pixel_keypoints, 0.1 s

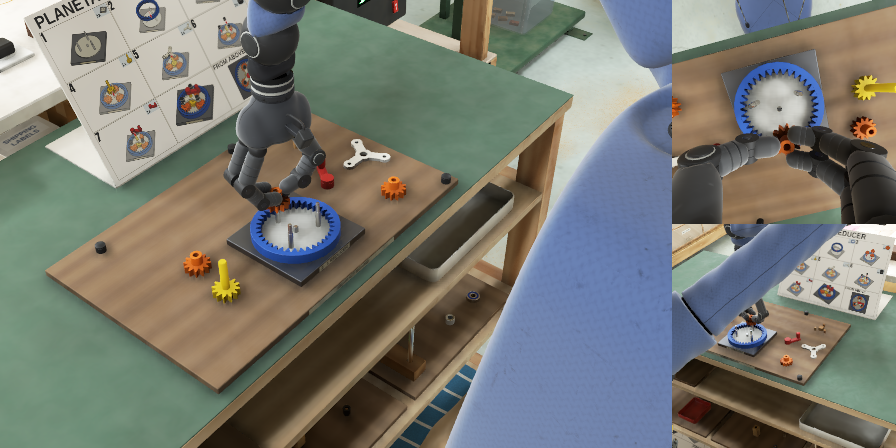R -86 -43 1354, 0 77 63, -84 35 -42, 7, tips 0 -16 158, 15 13 160, -15 14 160. Camera 927, -2 -76 -65

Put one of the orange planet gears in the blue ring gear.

R439364505449460504436468506t500501499i500499499m500498499
